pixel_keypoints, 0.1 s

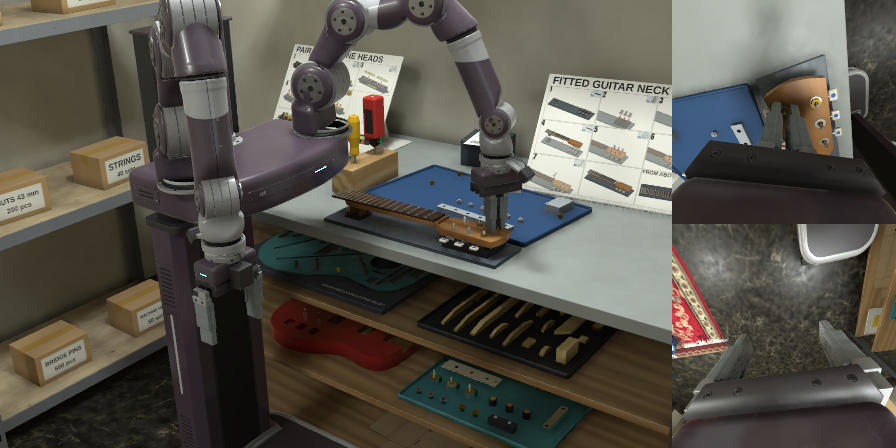R -171 162 1396, 5 92 39, 64 -33 70, 94. L 334 -2 1780, 5 92 38, -94 18 -30, 11. Base. Camera 767, -5 -92 -39

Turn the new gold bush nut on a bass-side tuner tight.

R389547500371667500420625500 L658416500651499501663496499 B500500500
